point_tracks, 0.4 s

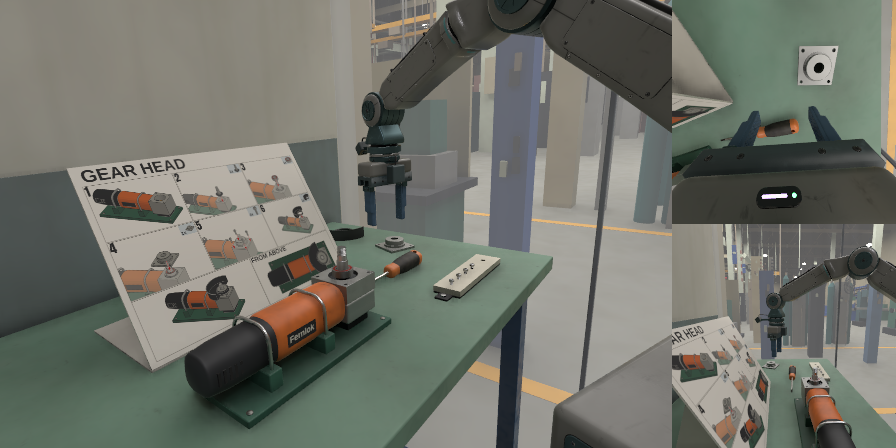R 109 -16 884, 6 97 25, 83 -19 52, 69. Base. Camera 313, -6 -97 -25
0: (383.6, 159.9, 0.854)
1: (369.2, 219.3, 0.861)
2: (400.9, 212.0, 0.907)
base: (0.000, 0.000, 0.000)

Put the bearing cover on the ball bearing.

0: (391.3, 167.6, 0.931)
1: (376.9, 221.7, 0.941)
2: (407.5, 215.4, 0.981)
